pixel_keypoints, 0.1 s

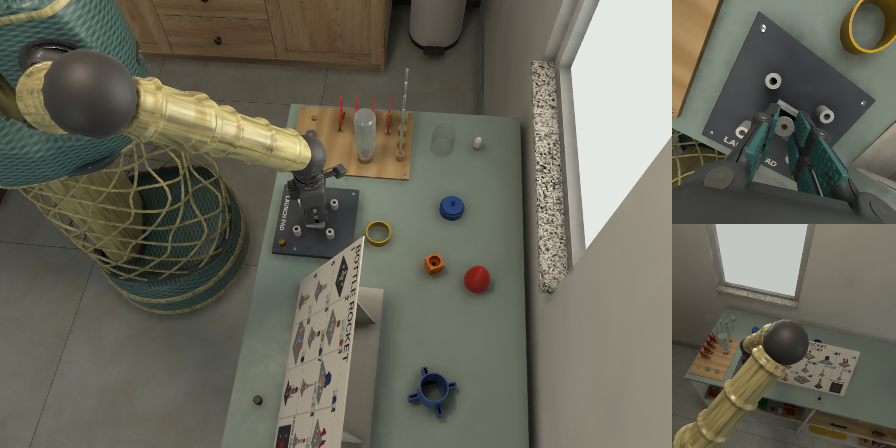R -49 -29 1364, 5 46 88, 16 87 -47, 22. Base. Camera 1236, -6 -47 -88

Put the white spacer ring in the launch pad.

R474443503477472501480492504 B500500500
